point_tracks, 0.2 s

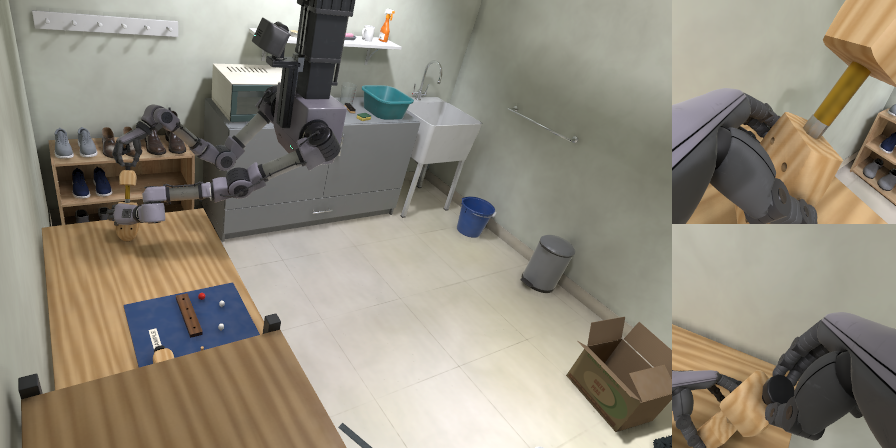R -799 -234 1787, -8 99 14, -80 2 -60, 25, tips 13 25 124, 22 66 126, 5 66 125, -12 42 56, -28 40 51. L -814 -39 1816, -34 16 93, 93 17 31, 75, tips 16 -1 124, 25 -91 126, 5 -91 125, -15 -92 121, -34 -75 112. Base. Camera 1200, 18 -82 -54
0: (127.5, 130.3, 1.770)
1: (133.2, 162.3, 1.801)
2: (120.5, 161.6, 1.774)
3: (0.013, 0.025, 0.124)
4: (0.022, 0.066, 0.126)
5: (0.005, 0.066, 0.125)
6: (-0.012, 0.042, 0.056)
7: (-0.028, 0.040, 0.051)
10: (123.8, 207.0, 1.705)
11: (139.3, 215.0, 1.831)
12: (113.1, 210.7, 1.801)
13: (0.016, -0.001, 0.124)
14: (0.025, -0.091, 0.126)
15: (0.005, -0.091, 0.125)
16: (-0.015, -0.092, 0.121)
17: (-0.034, -0.075, 0.112)
base: (0.000, 0.000, 0.000)

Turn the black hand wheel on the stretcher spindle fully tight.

0: (127.4, 130.4, 1.769)
1: (131.2, 162.3, 1.796)
2: (122.6, 161.9, 1.778)
3: (0.022, 0.058, 0.111)
4: (0.020, 0.046, 0.120)
5: (0.005, 0.051, 0.118)
6: (-0.012, 0.043, 0.056)
7: (-0.028, 0.041, 0.051)
10: (123.9, 207.2, 1.704)
11: (137.3, 214.8, 1.828)
12: (115.1, 211.1, 1.803)
13: (0.016, -0.037, 0.121)
14: (0.024, -0.072, 0.125)
15: (0.005, -0.085, 0.125)
16: (-0.015, -0.090, 0.122)
17: (-0.032, -0.064, 0.112)
